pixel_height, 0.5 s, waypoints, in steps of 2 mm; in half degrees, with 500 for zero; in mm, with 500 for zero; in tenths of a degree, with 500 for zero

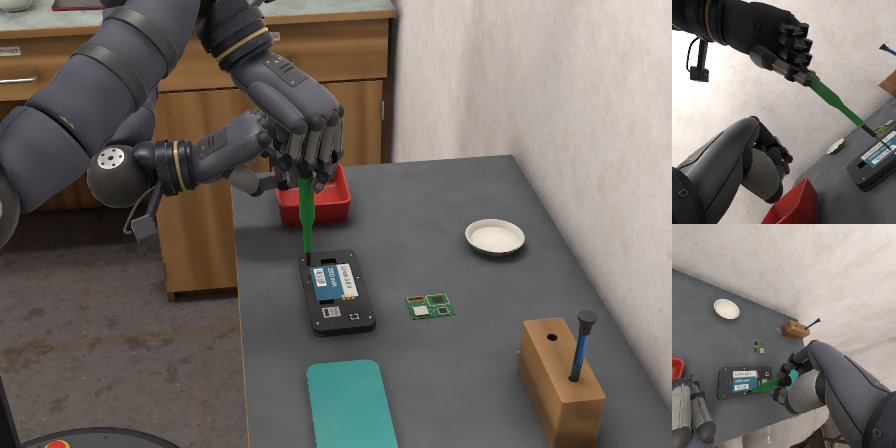R -35 463 776, -3 100 -9, 90 -2 -43, 3, tips 19 34 124, 20 58 125, 6 45 63, -10 43 56, -22 42 50. L -33 527 894, 85 49 19, -51 86 6, 0, tips 21 -44 80, 18 -48 125, 6 -43 74, -10 -40 67, -22 -39 60. Base. Camera 1489, 0 56 83, 100 1 0

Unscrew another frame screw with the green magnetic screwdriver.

R303180512499500500497t503520493i500481492m500500500r500499500l500500500 L309174481500500501500t500500499i500500500m500500500r500500500l500500500 B501500500
